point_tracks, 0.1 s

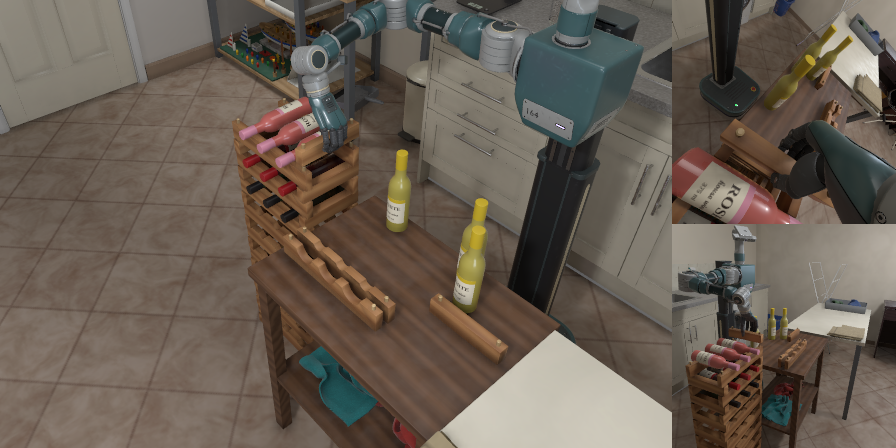R -18 -226 1656, -16 59 79, 65 66 -37, 24, tips 15 29 125, 24 68 125, 4 67 124, -12 73 121, -28 75 109. Base. Camera 1146, -1 -74 -67
0: (335.7, 104.7, 1.561)
1: (323.0, 133.1, 1.664)
2: (333.7, 143.2, 1.648)
3: (0.015, 0.029, 0.125)
4: (0.024, 0.068, 0.125)
5: (0.004, 0.067, 0.124)
6: (-0.012, 0.073, 0.121)
7: (-0.028, 0.075, 0.109)
base: (0.000, 0.000, 0.000)

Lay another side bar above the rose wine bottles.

0: (335.6, 105.7, 1.563)
1: (324.7, 135.6, 1.663)
2: (331.8, 142.3, 1.653)
3: (0.017, 0.049, 0.119)
4: (0.022, 0.058, 0.123)
5: (0.005, 0.058, 0.121)
7: (-0.027, 0.075, 0.109)
